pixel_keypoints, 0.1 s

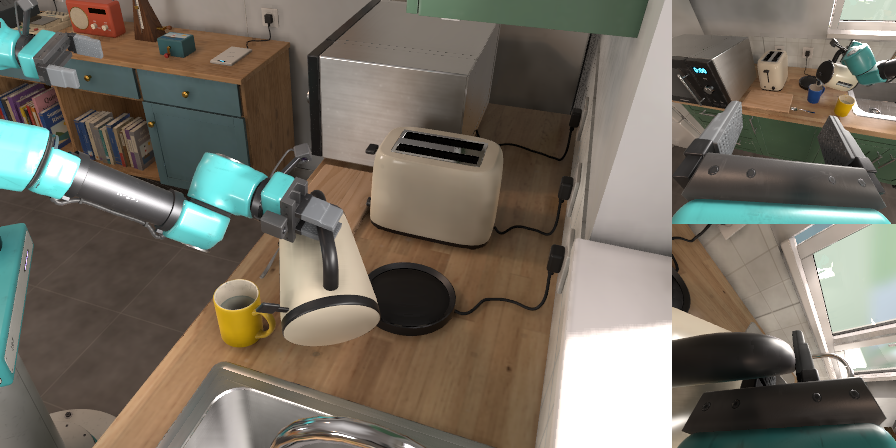R -8 1 871, 91 35 -21, 5 -60 -80, 23. L -493 -314 1131, 98 20 -3, -17 74 -65, 94. Camera 787, -1 -80 -60

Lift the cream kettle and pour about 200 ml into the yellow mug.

R423457499493504488493492509 L190241500
